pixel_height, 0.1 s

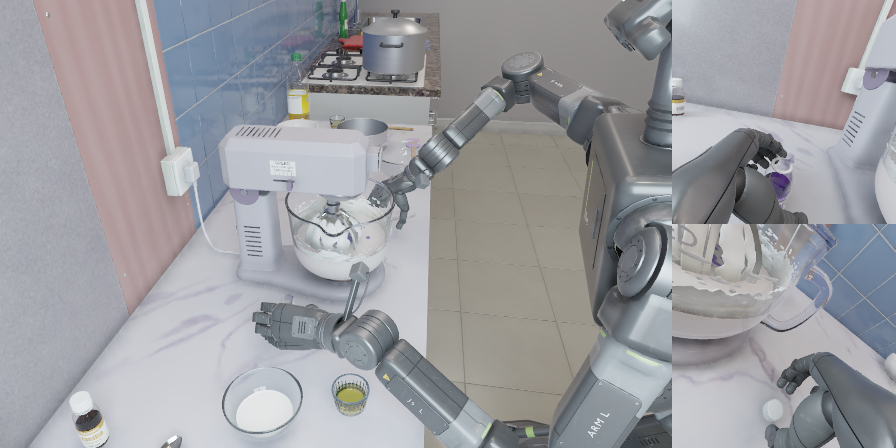R 117 633 1045, -2 100 1, -96 -2 29, 46, tips 14 16 124, 24 77 125, 6 77 125, -10 40 66, -22 39 59. L -98 616 700, -21 58 79, 97 21 10, 70, tips 15 -4 125, 21 -89 126, 4 -89 125, -13 -90 122, -27 -88 110. Camera 666, -1 52 85, 100 1 0

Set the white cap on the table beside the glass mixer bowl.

R389208076511500509499t500500500i500500500m500500500r500500500l500500500 L290310067500500500499t500500500i499500500m500500500r500501500l499496499
